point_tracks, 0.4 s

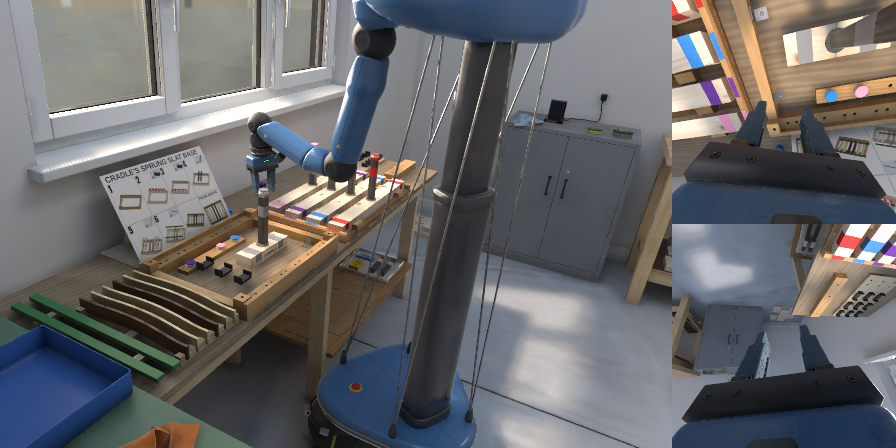R 494 -416 2033, 3 51 86, -99 -13 10, 44. L -241 -116 1727, 0 90 44, -77 28 -57, 48. Base. Camera 790, 7 -91 -41
0: (466.2, 95.7, 1.929)
1: (468.5, 118.4, 2.029)
2: (452.2, 116.7, 2.036)
10: (260.8, 154.2, 1.674)
11: (254.3, 190.9, 1.707)
12: (271.7, 186.0, 1.746)
base: (0.000, 0.000, 0.000)

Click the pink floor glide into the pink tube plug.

0: (466.2, 95.7, 1.930)
1: (468.5, 118.4, 2.030)
2: (452.2, 116.8, 2.036)
10: (229.9, 168.8, 1.618)
11: (224.2, 207.1, 1.646)
12: (241.1, 201.1, 1.692)
